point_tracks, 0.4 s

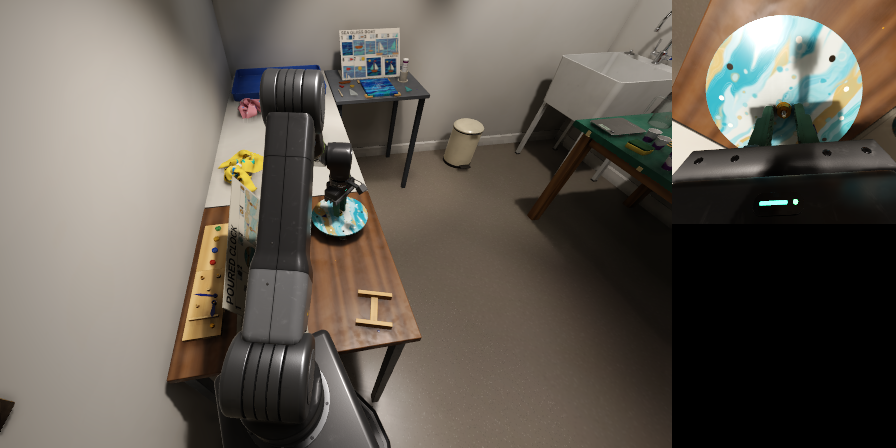R 13 -48 1007, 0 69 73, -58 59 -56, 26. Base. Camera 775, 0 -68 -73
0: (339.0, 182.6, 0.920)
1: (342.3, 205.9, 1.020)
2: (334.9, 213.2, 0.995)
base: (0.000, 0.000, 0.000)

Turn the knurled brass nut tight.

0: (339.1, 182.8, 0.920)
1: (340.3, 207.9, 1.013)
2: (337.1, 211.1, 1.002)
